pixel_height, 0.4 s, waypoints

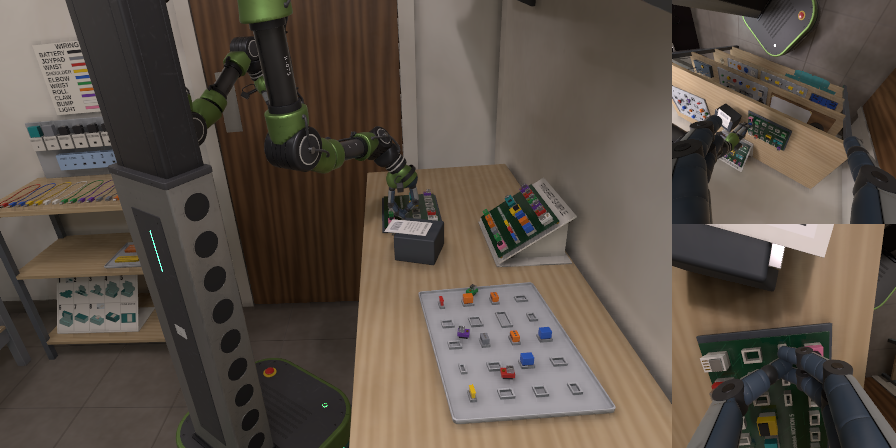R 142 626 1304, 0 100 0, -100 0 9, 0, tips 0 0 142, 12 2 144, -12 1 144. L -220 362 1571, 36 88 -31, -6 36 93, 126, tips 0 75 145, 12 -74 147, -12 -74 147. Base. Camera 679, -4 44 90, 99 10 0

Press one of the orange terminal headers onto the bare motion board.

R402203077500500500500t500518488i500485492m500485492 L280116317 B500500500
